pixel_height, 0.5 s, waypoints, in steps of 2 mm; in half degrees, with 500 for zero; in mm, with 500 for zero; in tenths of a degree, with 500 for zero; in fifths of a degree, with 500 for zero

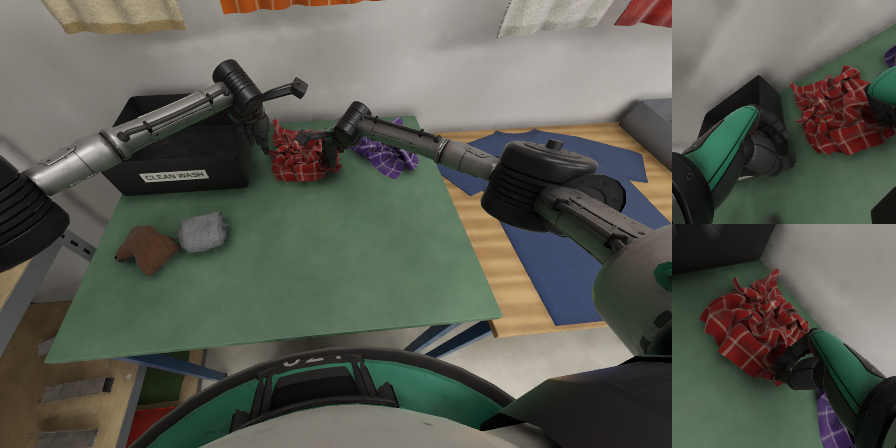R -11 523 564, 1 100 0, -31 0 95, 0, tips 14 40 125, 25 49 125, 7 51 126, -10 42 57, -22 41 52. L -173 428 529, 0 100 0, 30 0 -95, 23, tips 15 -28 125, 21 -66 125, 4 -66 125, -12 -67 121, -28 -69 109. Base. Head -9 54. Camera 1423, 0 83 56, 100 0 0

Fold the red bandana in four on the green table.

R337162455500477501501t501511497i498495498m499495498r500500500l500500500 L263143498500500500501t500500500i500501500m500500500r500500500l500500500 B500500500
